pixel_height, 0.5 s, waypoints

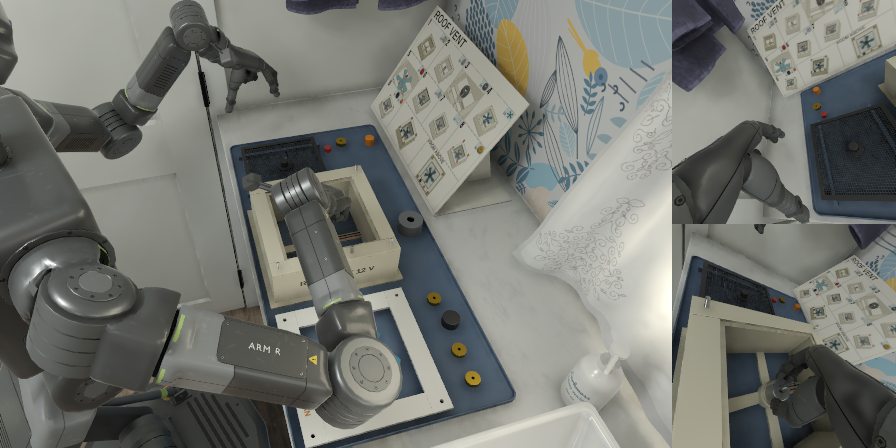R -17 768 697, 2 100 2, 40 -3 92, 24, tips 15 26 124, 24 65 126, 6 65 125, -10 43 56, -22 42 51. L -176 675 1000, 0 100 0, -80 0 -61, 96, tips 15 12 123, 24 -105 124, 6 -106 125, -10 -40 66, -22 -39 60. Base. Camera 822, 1 74 68, 100 -2 0

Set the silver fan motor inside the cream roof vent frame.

R320230043500500500485t501522493i498488497m500489496r500500500l501499501 L251098148500500500500t500500500i500500500m500500500r500500501l500500500 B500500500
